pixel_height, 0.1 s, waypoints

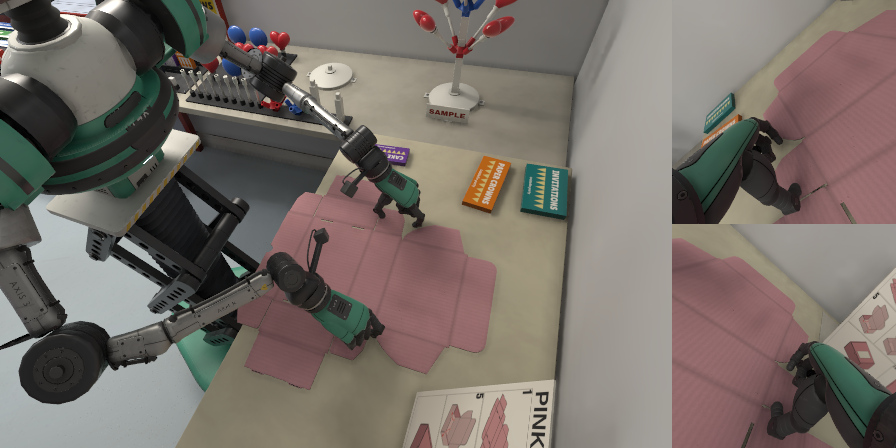R -50 760 315, -2 100 2, 93 3 -38, 33, tips 17 12 109, 16 78 110, 6 43 74, -10 40 66, -22 39 60. L 65 759 579, -4 100 1, -92 -4 39, 43, tips 16 -7 118, 14 -87 120, 6 -43 74, -10 -40 66, -22 -39 60. Base. Camera 773, -9 79 61, 99 11 0

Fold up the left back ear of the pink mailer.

R340311032495499491499t500501500i500502500m500500500r500500500l500500500 L397219032500513500519t500515506i501486505m500500500r500500499l500500500 B500499500
